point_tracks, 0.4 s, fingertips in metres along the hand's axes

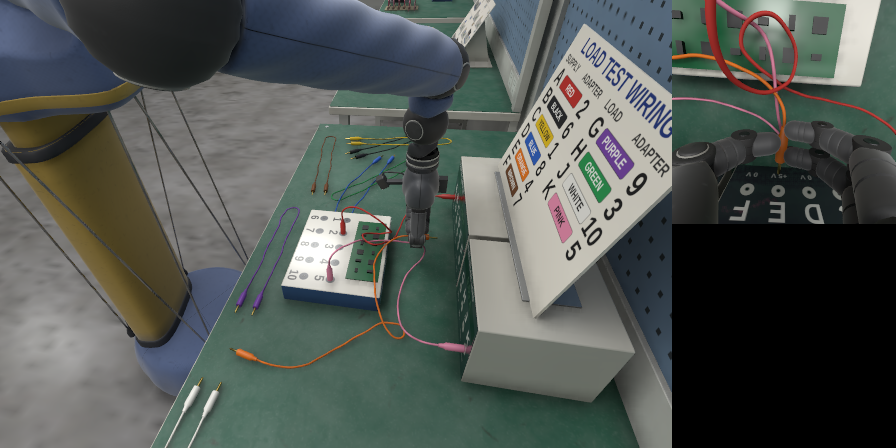R 176 26 808, 8 76 64, 20 -64 74, 3, tips 0 -15 159, 15 10 161, -15 11 161. Base. Camera 1416, -5 -76 -65
0: (419.1, 189.6, 0.731)
1: (415.4, 238.3, 0.799)
2: (415.7, 231.3, 0.816)
3 thumb: (0.000, -0.015, 0.159)
4 index: (0.015, 0.010, 0.161)
5 middle: (-0.015, 0.011, 0.161)
base: (0.000, 0.000, 0.000)

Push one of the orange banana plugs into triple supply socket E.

0: (417.9, 195.9, 0.740)
1: (414.8, 243.0, 0.810)
2: (415.1, 236.8, 0.824)
3 thumb: (0.000, -0.003, 0.152)
4 index: (0.015, 0.000, 0.155)
5 middle: (-0.015, 0.000, 0.155)
